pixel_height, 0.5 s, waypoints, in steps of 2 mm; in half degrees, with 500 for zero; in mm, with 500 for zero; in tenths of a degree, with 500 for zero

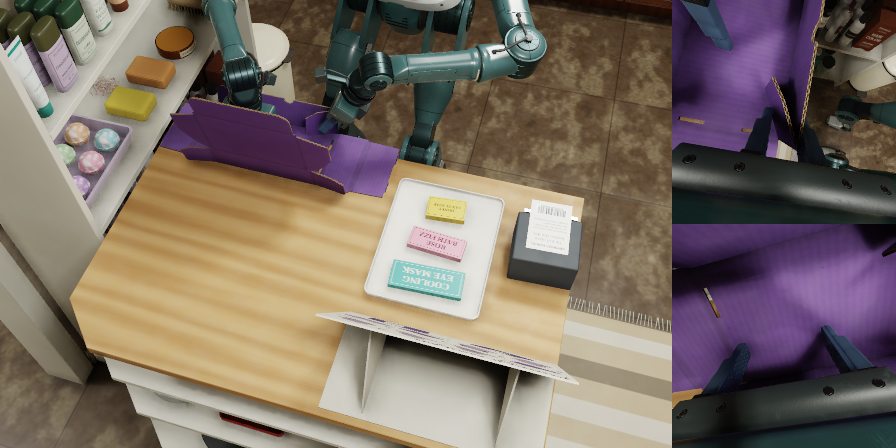R -232 1217 1070, 0 100 -1, 95 0 -31, 88. L -71 1195 1117, -50 85 17, 32 0 95, 28. Base. Camera 2051, -4 82 58, 100 4 0

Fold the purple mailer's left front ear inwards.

R254151407501499499501 L323121427500500500487 B500500500
